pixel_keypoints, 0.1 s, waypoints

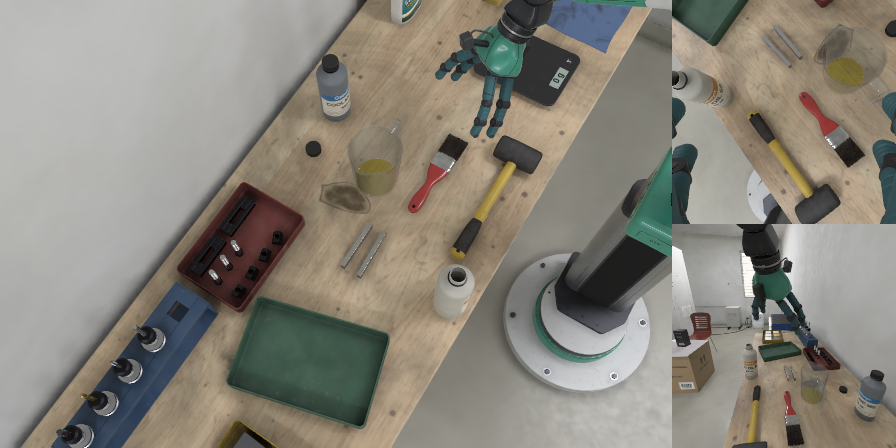R 234 -221 1189, -37 62 69, -33 -78 52, 126, tips 18 -74 147, 18 74 147, -18 74 147, -18 -74 147. Camera 1409, -7 -38 -92

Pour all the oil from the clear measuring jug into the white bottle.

R631256562615371560584290556
